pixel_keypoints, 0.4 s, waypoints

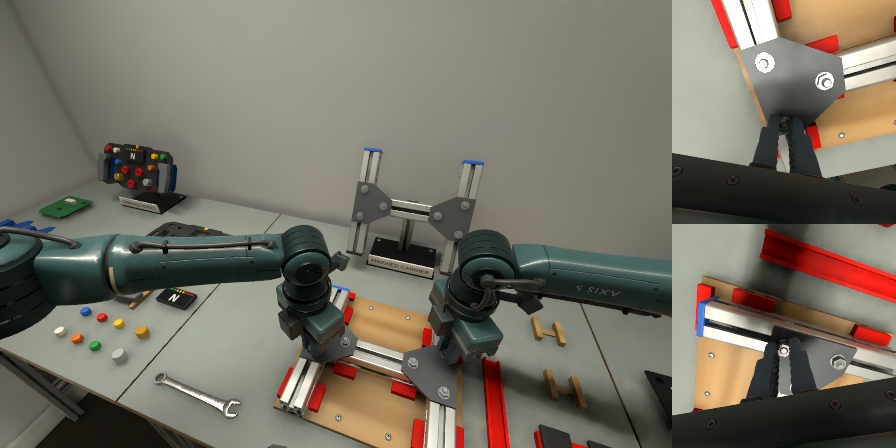R 188 214 487, 0 81 59, 19 58 -79, 13. L -41 208 496, 0 81 59, 67 44 -60, 12. Base. Camera 1382, 0 -81 -59

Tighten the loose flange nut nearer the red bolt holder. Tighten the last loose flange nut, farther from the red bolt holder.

R628620501603669512617708489 L472612502484693493467665510 B500500500
